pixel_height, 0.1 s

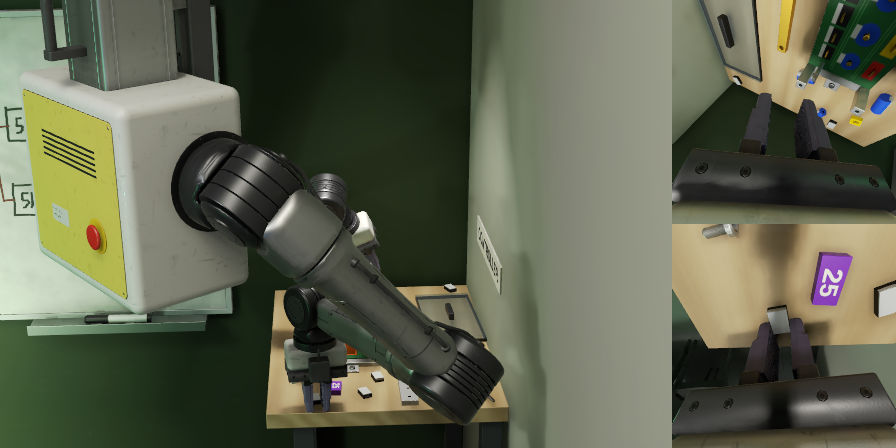R -49 871 1547, 0 100 0, 99 0 17, 15. L 39 756 1834, 40 86 33, -91 41 4, 27. Base. Camera 884, -1 34 94, 100 2 0

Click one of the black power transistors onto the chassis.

R316397016500500500495 L362265131498505501494 B500500500
